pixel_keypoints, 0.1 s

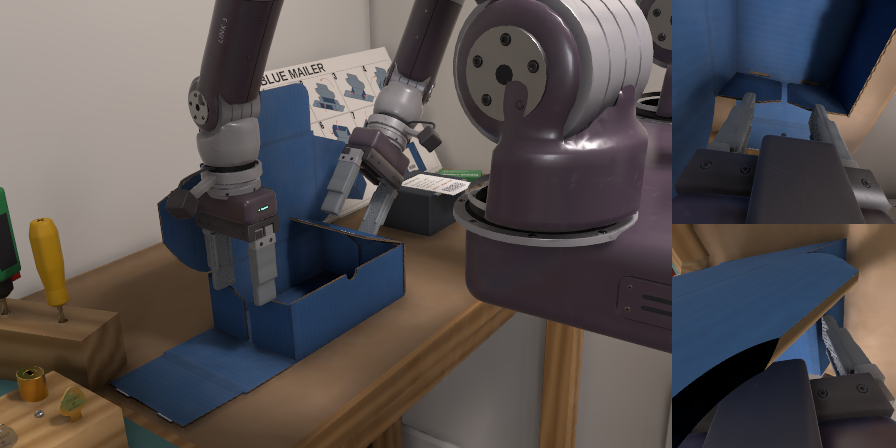R 21 -7 1006, -39 90 -20, 54 40 74, 84. L -113 74 866, 5 94 35, 75 19 -63, 64. Base. Camera 1300, -5 -94 -35

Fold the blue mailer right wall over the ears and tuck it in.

R539380488491483500531512498 L397458502433611500385584503 B500500500
